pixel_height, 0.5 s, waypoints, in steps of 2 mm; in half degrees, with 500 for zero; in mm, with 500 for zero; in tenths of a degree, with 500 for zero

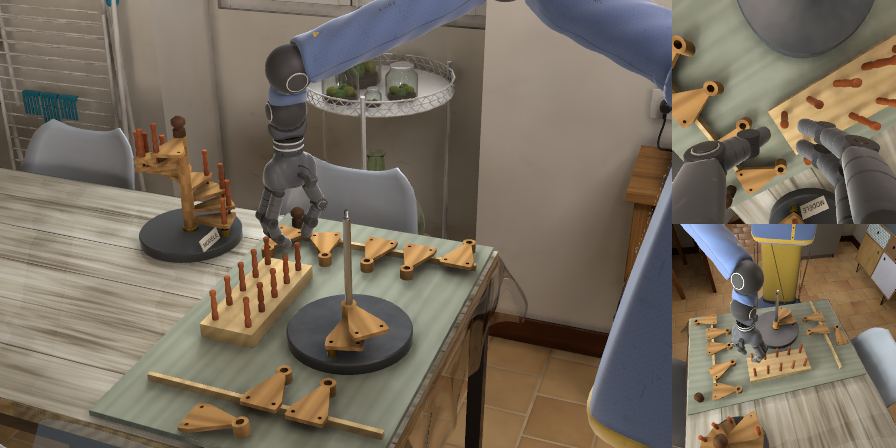R -112 859 1616, 0 100 0, -85 0 -53, 33, tips 0 -29 177, 15 26 178, -15 27 178. Base. Camera 1735, -1 46 89, 100 3 0

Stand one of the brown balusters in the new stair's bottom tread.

R294240427500500500487t500509499i500491500m500493500 B500500500
